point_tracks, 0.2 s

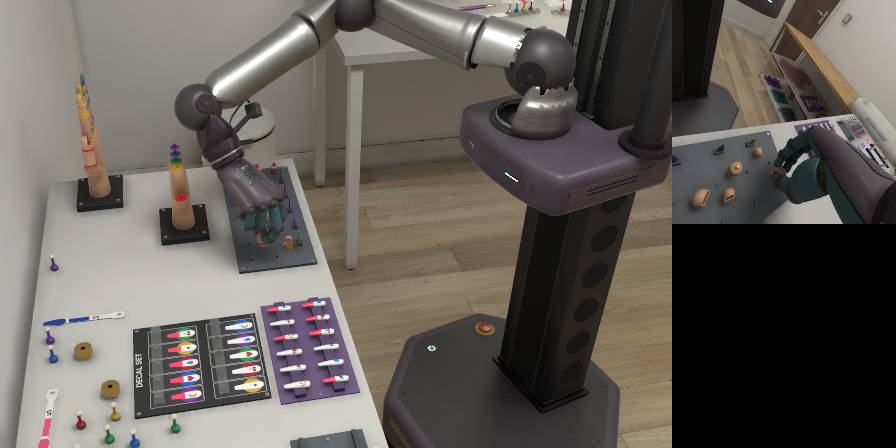R -123 14 1373, -1 81 59, 80 36 -48, 6, tips 15 36 124, 23 57 125, 6 58 125, -10 42 58, -22 41 52. Base. Camera 1629, 1 -81 -58
0: (259.5, 171.3, 1.303)
1: (256.8, 228.2, 1.379)
2: (268.4, 233.7, 1.367)
3: (0.015, 0.036, 0.124)
4: (0.023, 0.057, 0.125)
5: (0.006, 0.058, 0.125)
6: (-0.010, 0.042, 0.058)
7: (-0.022, 0.041, 0.052)
base: (0.000, 0.000, 0.000)

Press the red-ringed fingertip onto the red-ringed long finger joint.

0: (258.7, 156.0, 1.327)
1: (258.2, 213.0, 1.404)
2: (264.6, 218.3, 1.391)
3: (0.016, 0.046, 0.121)
4: (0.022, 0.052, 0.124)
5: (0.006, 0.053, 0.123)
6: (-0.011, 0.043, 0.056)
7: (-0.021, 0.042, 0.052)
